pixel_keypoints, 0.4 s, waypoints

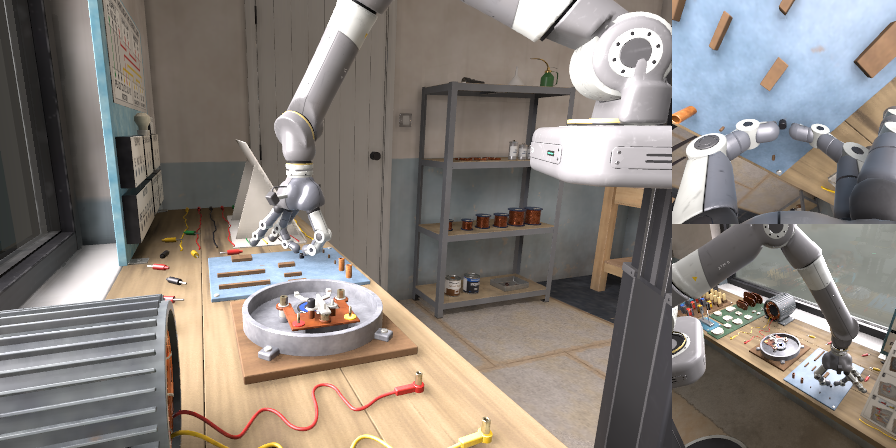R -80 65 946, 0 98 22, -80 -13 59, 11, tips 0 -18 158, 30 125 157, 0 16 160, -30 123 159. Base. Camera 286, 0 -98 -22

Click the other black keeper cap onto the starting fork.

R464465500469543502460541498t500504500i500500500m500496500r500502499 B500500500
